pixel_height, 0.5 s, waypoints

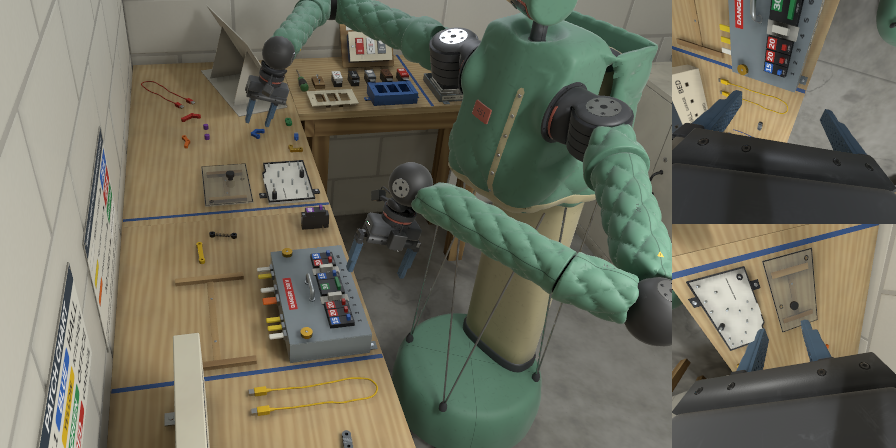R -178 904 1678, -28 96 -4, -94 -28 -20, 47. L 132 922 1072, -25 96 -14, 94 27 19, 110. Base. Camera 1137, 3 60 80, 100 -5 0

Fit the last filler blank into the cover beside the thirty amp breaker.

R257119233 L380267223500500500500 B500501500
